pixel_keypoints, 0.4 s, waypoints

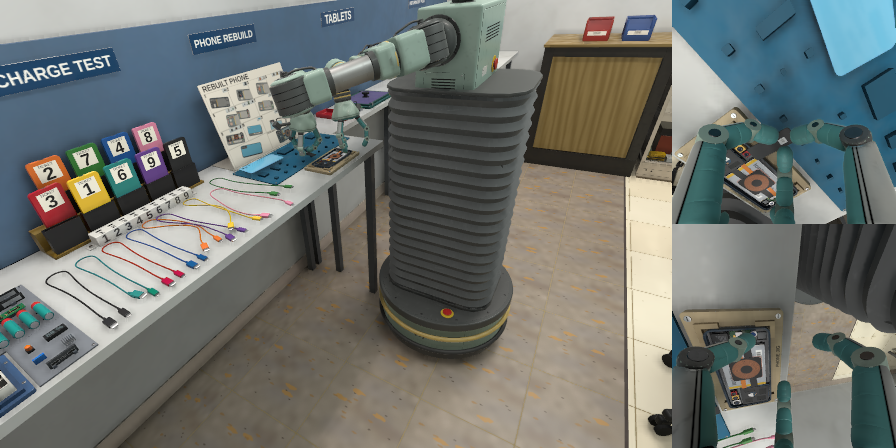R 54 -277 1275, 20 92 33, 45 21 -87, 73, tips 0 -45 147, 39 22 147, -38 22 146. L -110 -251 1284, 1 80 60, -79 -36 49, 16, tips 0 16 132, 14 -7 132, -14 -7 132. Base. Camera 1310, -8 -84 -54

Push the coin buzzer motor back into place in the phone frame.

R508332503507383506522385499t500500500i500500500m500500500 L466344500466392497470394503t500498499i495501498m505502497 B500500500
